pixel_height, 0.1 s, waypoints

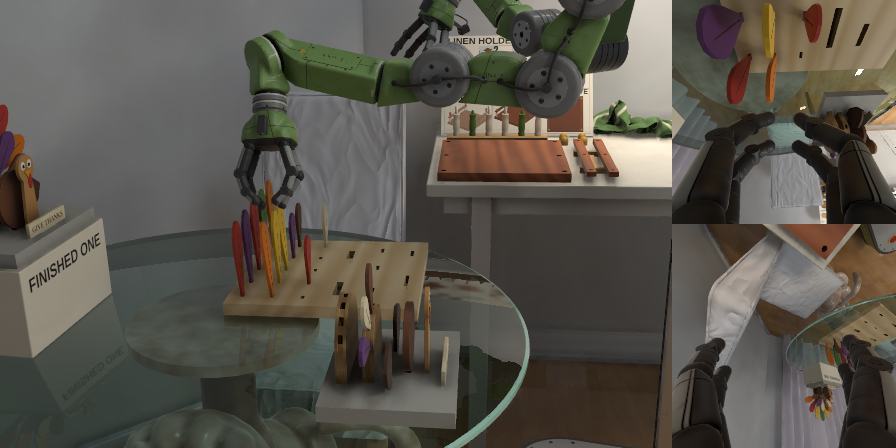R 177 321 2144, -51 83 -23, 40 0 -92, 126, tips 18 -74 147, 18 74 147, -18 74 147, -18 -74 147. L -129 445 1446, -3 88 -47, 98 -7 -18, 20, tips 19 18 146, 18 -18 147, -18 -18 146, -18 18 147. Base. Camera 651, -1 32 95, 100 3 0

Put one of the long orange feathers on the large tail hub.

R414058330500501500500i500500500m500500500r500500500 L263205189502500501499t500500500i500500500m500500500r500500500 B500500500
